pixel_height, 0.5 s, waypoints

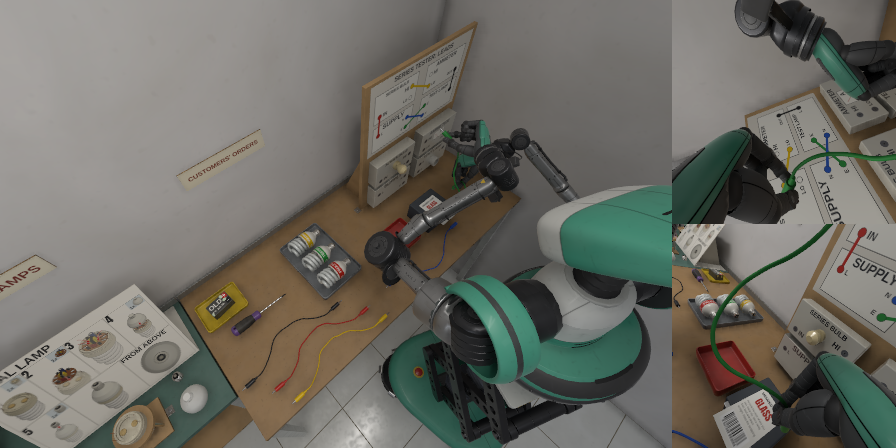R 374 852 706, -19 96 -21, -95 -13 28, 0, tips 13 40 126, 17 48 125, 6 45 62, -10 43 56, -22 42 51. L 293 636 697, -70 31 64, -65 8 -75, 1, tips 15 -35 124, 16 -57 126, 7 -45 62, -10 -43 56, -22 -42 51. Base. Camera 1053, -3 84 55, 100 4 0

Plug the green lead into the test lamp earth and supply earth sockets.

R454188185451528514500t504521493i503484493m500500500r500500500l500500500 L468115480513489500499t501485495i503515494r500500500l500500500 B500500500
